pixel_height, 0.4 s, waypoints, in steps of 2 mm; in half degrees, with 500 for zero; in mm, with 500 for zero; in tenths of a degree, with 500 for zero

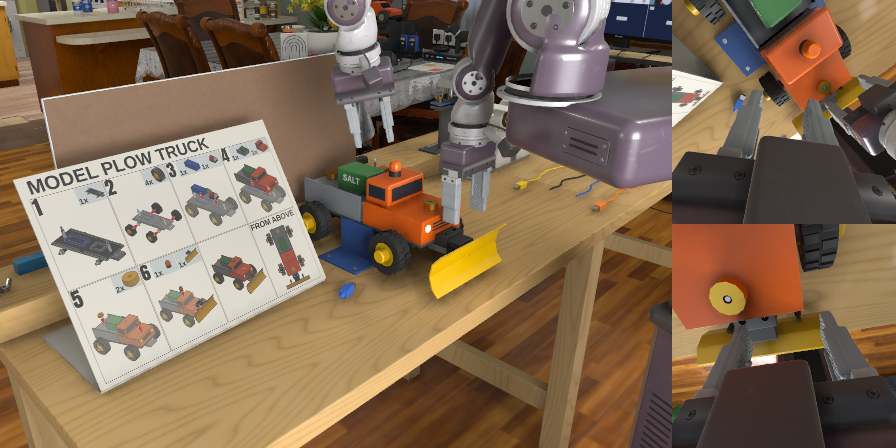R 218 409 983, 1 100 -1, 72 0 69, 70. L 59 279 999, 19 97 18, 98 -18 -3, 42. Base. Camera 1329, -1 40 91, 100 2 0

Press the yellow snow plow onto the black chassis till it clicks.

R496180474500500500500 L353122541499499500500 B500500500
